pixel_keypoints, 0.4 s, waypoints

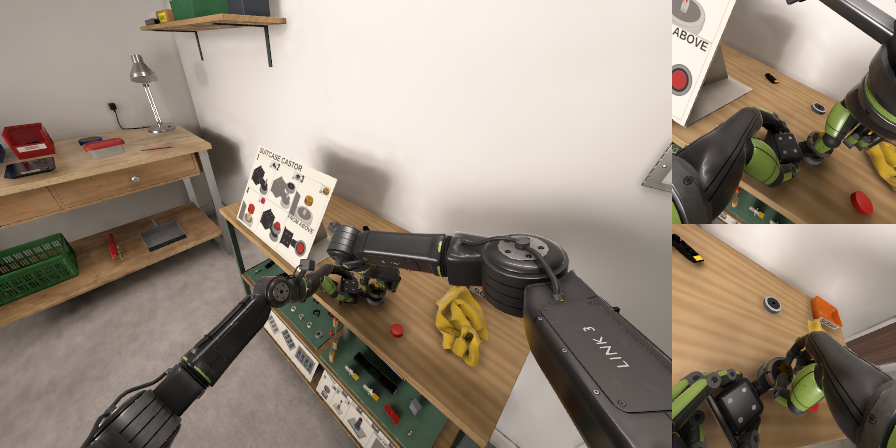R 108 172 693, -1 82 57, 92 -22 34, 5, tips 19 33 106, 18 63 107, 7 43 69, -10 40 61, -21 40 55. L 39 176 707, 82 50 27, -8 57 -82, 45, tips 16 -18 124, 25 -78 125, 7 -77 125, -10 -43 56, -22 -41 51. Base. Camera 575, 0 -83 -56

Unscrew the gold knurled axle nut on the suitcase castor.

R546543503540598499541591506t500508496i501491496m500500496r500500496l500500497 L476571506513612515514590498t502447475i497529491m499528489r500500500l500500500 B500500500
